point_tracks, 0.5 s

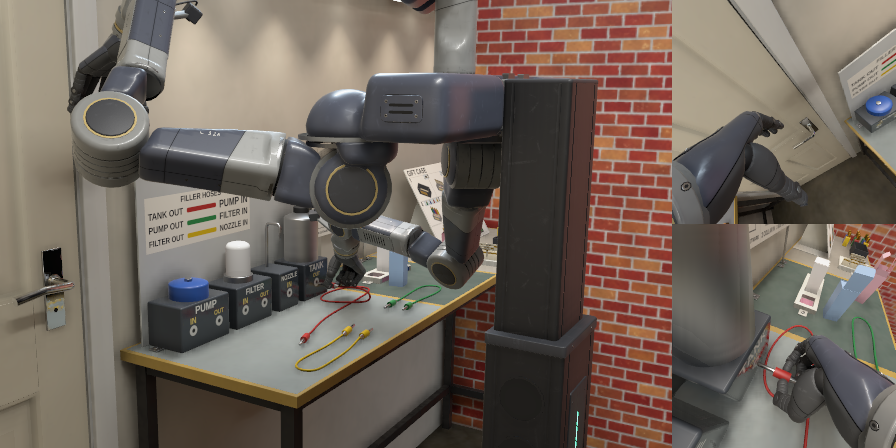R -11 166 1892, -40 88 26, 52 -1 85, 3, tips 18 33 106, 18 59 108, 6 45 64, -10 43 56, -22 42 51. L -348 -166 1198, -1 98 18, 84 10 -54, 96, tips 15 12 123, 21 -106 124, 4 -106 125, -13 -107 122, -28 -104 102. Base. Camera 534, 1 -98 -18
0: (350.0, 247.5, 1.861)
1: (328.1, 289.2, 1.882)
2: (333.0, 288.4, 1.902)
3: (0.018, 0.033, 0.106)
4: (0.018, 0.059, 0.108)
5: (0.006, 0.045, 0.064)
6: (-0.010, 0.043, 0.056)
7: (-0.022, 0.042, 0.051)
10: (113.6, 42.3, 1.176)
11: (142.6, 120.5, 1.166)
12: (93.1, 118.4, 1.229)
13: (0.015, 0.012, 0.123)
14: (0.021, -0.106, 0.124)
15: (0.004, -0.106, 0.125)
16: (-0.013, -0.107, 0.122)
17: (-0.028, -0.104, 0.102)
base: (0.000, 0.000, 0.000)

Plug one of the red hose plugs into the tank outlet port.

0: (348.4, 247.2, 1.864)
1: (326.9, 288.7, 1.887)
2: (331.1, 288.0, 1.904)
3: (0.018, 0.036, 0.105)
4: (0.019, 0.054, 0.105)
10: (113.6, 42.3, 1.176)
11: (142.7, 120.5, 1.166)
12: (93.1, 118.4, 1.229)
